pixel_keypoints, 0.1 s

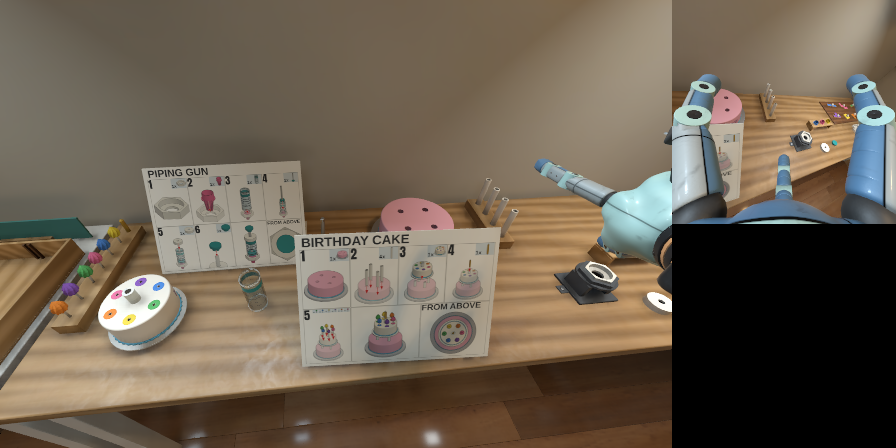R 354 -48 349, 35 -43 83, 91 36 -20, 142, tips 0 -82 147, 71 41 147, -71 41 147. Base. Head -6 42. Camera 1445, 0 -74 -67

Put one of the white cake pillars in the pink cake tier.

R836504505707413504845475504 B546473500
